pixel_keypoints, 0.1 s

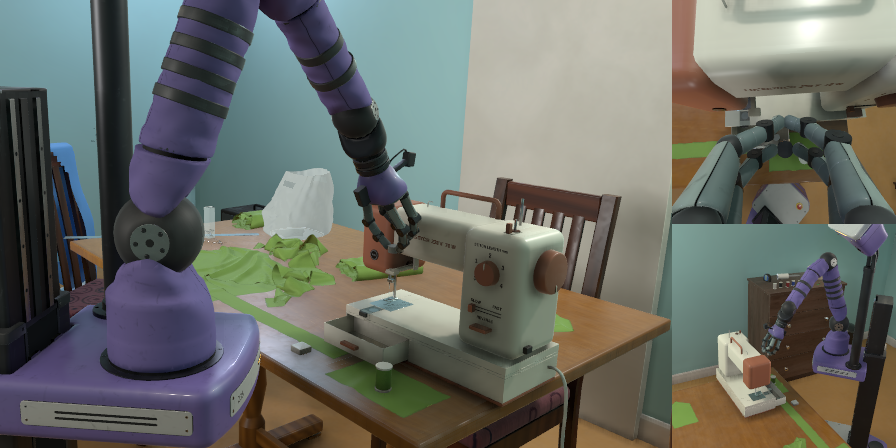R 114 26 1178, 33 81 48, 63 19 -75, 0, tips 19 -6 146, 18 7 146, -18 17 147, -18 -15 146. Camera 534, 3 -98 -22

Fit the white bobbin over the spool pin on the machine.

R553399480569483480577486480t500503499i500495498m500495498r500506499
